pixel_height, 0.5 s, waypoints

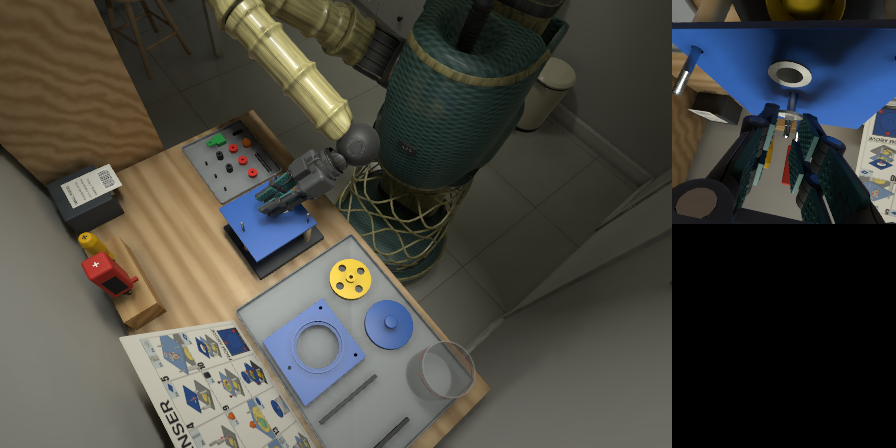R -79 725 430, -76 58 -28, 31 -5 -95, 22. Camera 879, 8 88 47, 100 -9 0

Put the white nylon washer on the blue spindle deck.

R269204147500500500499
